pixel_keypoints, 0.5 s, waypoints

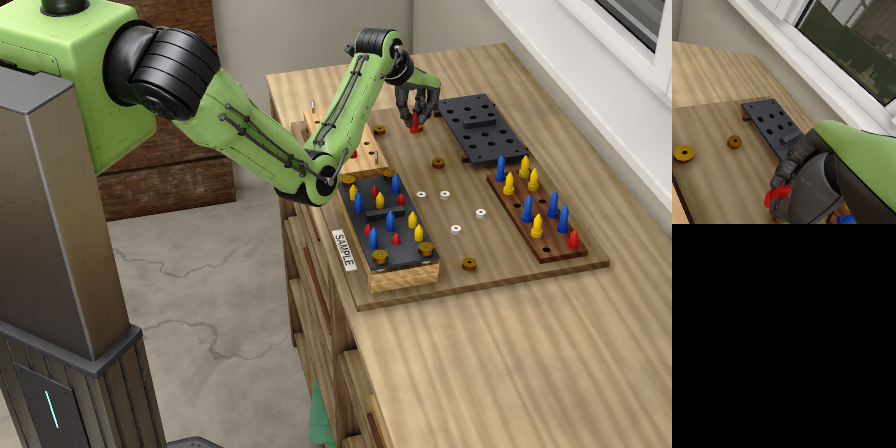R 157 -210 1826, 4 80 60, 78 -40 48, 8, tips 15 33 124, 24 55 126, 7 57 125, -10 41 61. Base. Camera 1060, -4 -80 -60

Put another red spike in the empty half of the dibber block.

R531243532530325530534319530t501504499i499497499m500498499r500500500 B500500500
